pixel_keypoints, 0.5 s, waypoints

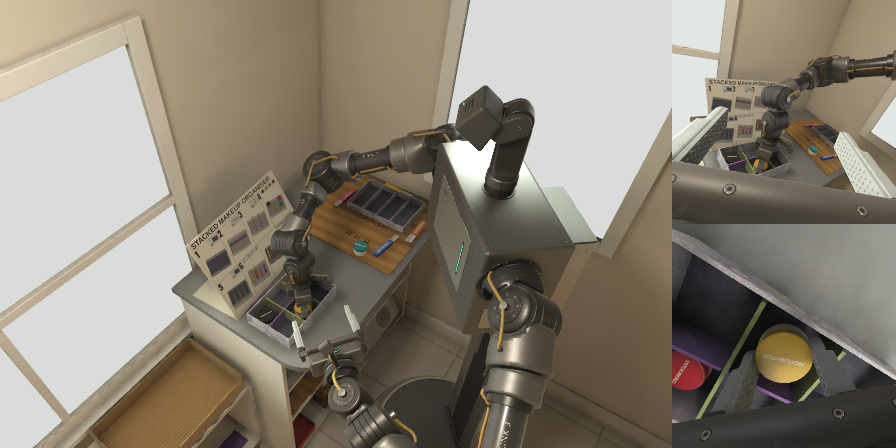R -105 262 1638, 0 71 70, 19 69 -70, 52. L -30 212 1144, -29 -62 73, 95 -27 15, 110. Base. Camera 1381, 0 -71 -70

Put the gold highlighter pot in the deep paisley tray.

R464591507465609509468642503 L501707500 B500500500
